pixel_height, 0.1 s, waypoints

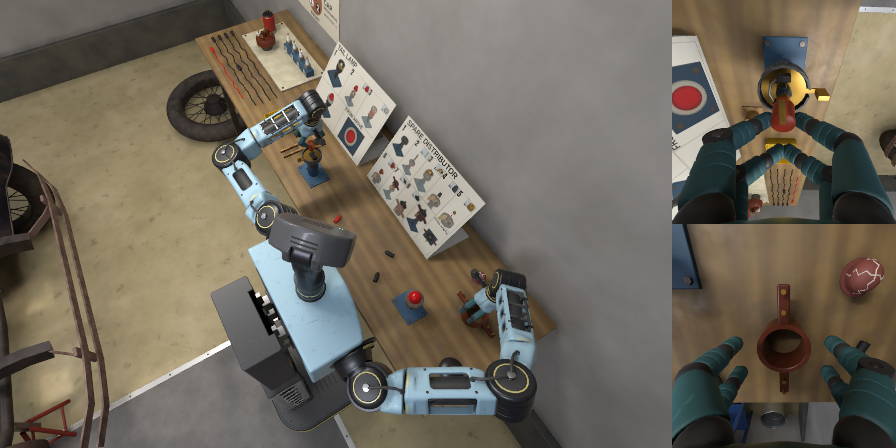R 451 1134 331, 0 100 0, 87 0 50, 84, tips 19 -50 131, 19 50 131, -19 50 131, -19 -50 131. L -99 1029 927, -13 96 23, -86 1 -51, 17, tips 19 15 130, 19 -17 131, -19 -5 126, -19 5 126. Base. Camera 1219, 0 87 49, 100 0 0

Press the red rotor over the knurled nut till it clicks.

R478307085500499500499t500500500i500500500m500500500r500500500 L308141176500501500485t500475487i500541473m500525480r500474480 B500500500
